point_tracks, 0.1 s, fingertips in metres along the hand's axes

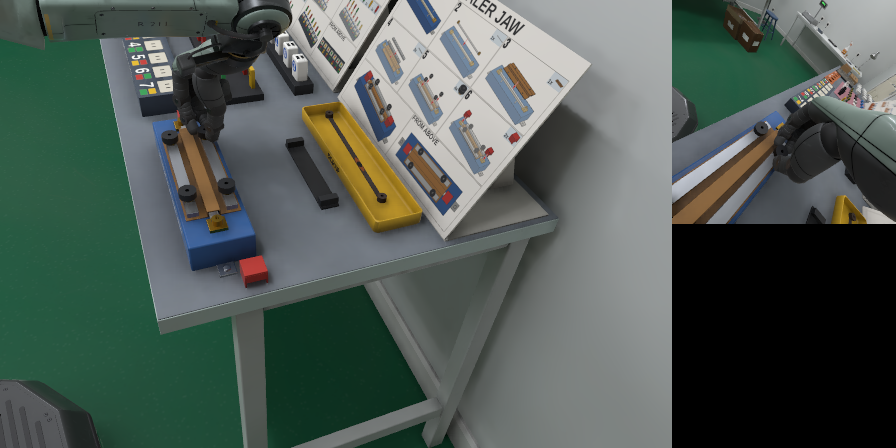R -202 -150 857, -7 74 67, -66 -54 53, 14, tips 19 40 148, 32 74 149, 8 73 149, -13 49 74. Base. Camera 1361, 7 -73 -68
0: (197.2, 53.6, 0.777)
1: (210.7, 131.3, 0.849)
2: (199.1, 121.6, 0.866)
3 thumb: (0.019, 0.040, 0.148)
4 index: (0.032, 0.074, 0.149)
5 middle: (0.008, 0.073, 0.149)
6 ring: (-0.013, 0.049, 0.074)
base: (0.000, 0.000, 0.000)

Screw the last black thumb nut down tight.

0: (196.1, 53.9, 0.776)
1: (205.4, 129.9, 0.851)
2: (202.8, 123.0, 0.864)
3 thumb: (0.023, 0.073, 0.133)
4 index: (0.028, 0.056, 0.143)
5 middle: (0.007, 0.058, 0.142)
6 ring: (-0.013, 0.049, 0.071)
